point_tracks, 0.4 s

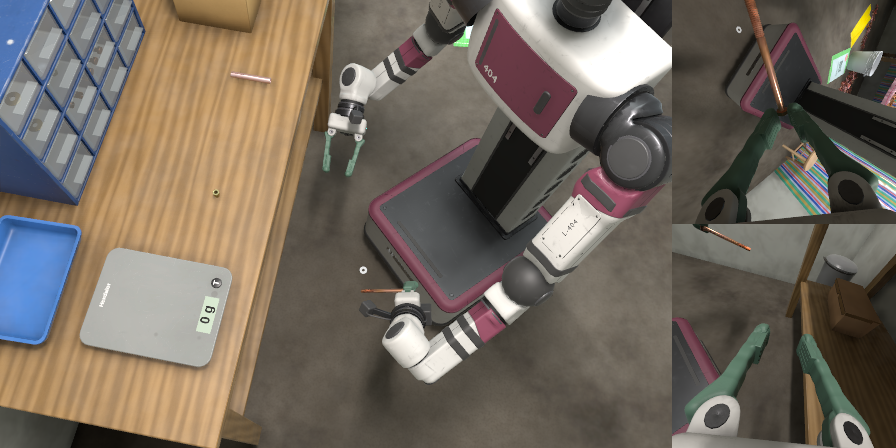R 5 -130 1364, -21 98 3, -97 -22 7, 36. L 160 146 1243, 17 -32 93, -11 -95 -30, 11. Camera 1722, 3 -37 -93
0: (347.9, 117.1, 1.360)
1: (348.6, 170.0, 1.362)
2: (325.3, 165.0, 1.366)
10: (407.0, 317.9, 1.131)
11: (409.7, 284.8, 1.238)
12: (410.8, 298.1, 1.247)

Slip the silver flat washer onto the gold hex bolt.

0: (347.2, 125.3, 1.393)
1: (347.8, 176.9, 1.396)
2: (325.1, 172.0, 1.399)
10: (404.5, 321.9, 1.165)
11: (407.5, 291.6, 1.274)
12: (408.2, 300.1, 1.280)
